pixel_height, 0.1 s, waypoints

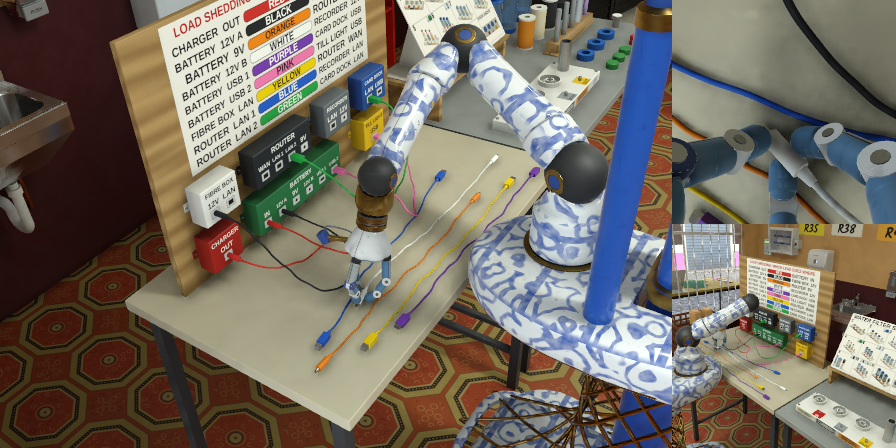R -22 959 1041, -18 95 -25, 56 30 77, 13, tips 0 -18 145, 12 7 146, -11 6 146. Base. Camera 975, -5 60 80, 100 8 0

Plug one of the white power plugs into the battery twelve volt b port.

R361288033499500501487t500505498i490494495m510496495 B501500501
